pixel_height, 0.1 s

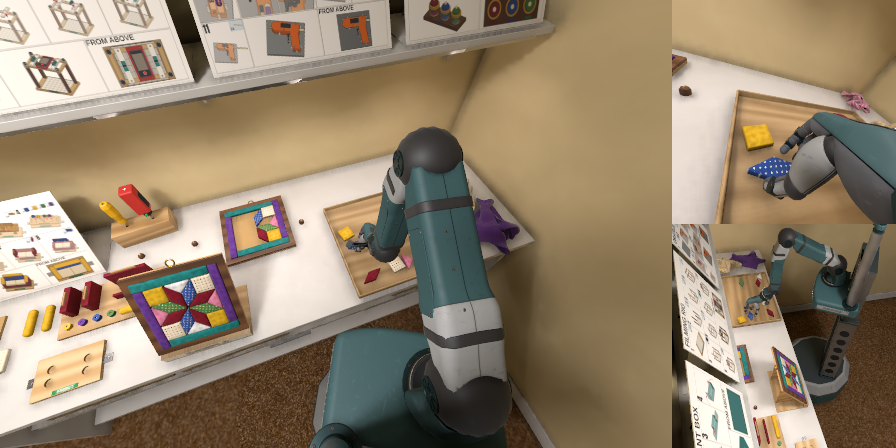R 82 832 482, -32 94 8, 24 0 97, 26, tips 15 19 125, 15 75 126, 7 43 74. Base. Head 9 56. Camera 864, 0 83 56, 100 0 0

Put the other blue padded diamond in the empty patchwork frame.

R358243022500499500501t500500500i500500500m500500499 B500500500 E500500
